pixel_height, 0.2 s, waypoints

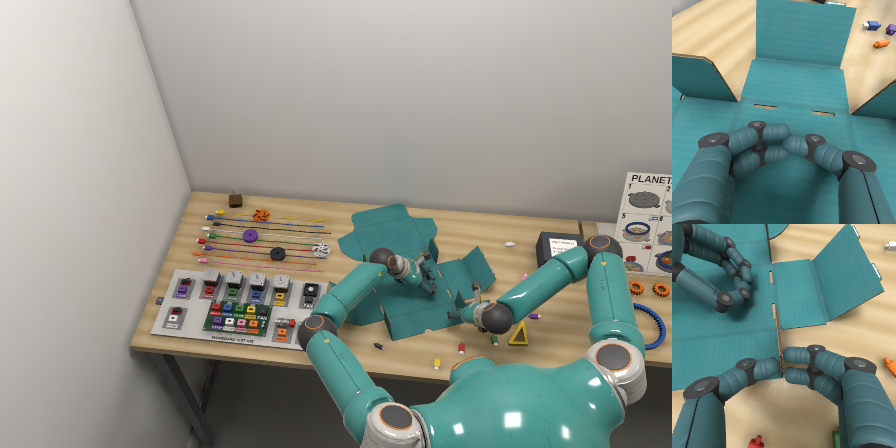R 310 1365 850, -12 79 60, 98 0 19, 4, tips 0 -13 130, 12 8 131, -12 7 131. L 233 1394 967, 64 74 21, 32 -1 -95, 0, tips 0 7 129, 12 -3 130, -12 -1 128. Base. Camera 1406, -3 76 65, 100 3 0

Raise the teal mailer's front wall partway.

R464309040500500500509t500498500i500506500m500507500 L431281010500500500500t500500500i500500500m500499502 B500500500
